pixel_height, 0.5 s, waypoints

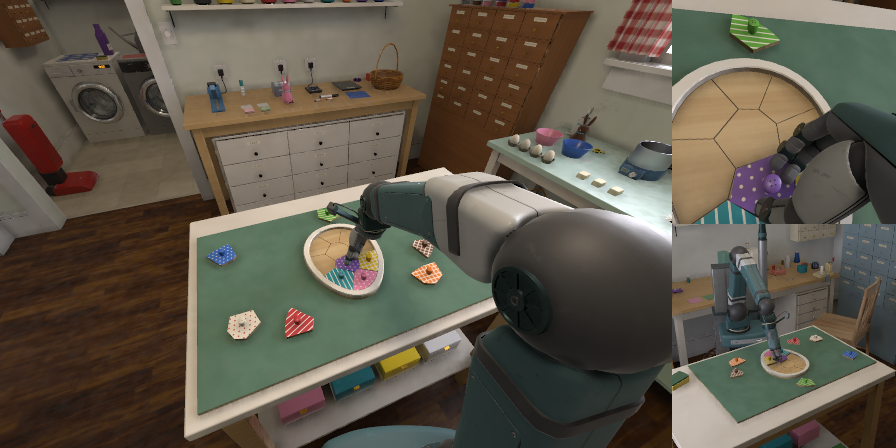R 38 528 476, -35 91 -23, 33 34 88, 25, tips 16 27 124, 23 69 125, 6 65 124. Base. Camera 574, 0 66 75, 100 0 0

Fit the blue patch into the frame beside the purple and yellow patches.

R326247073501478497499t500501501i500498500m500502502 B500500500
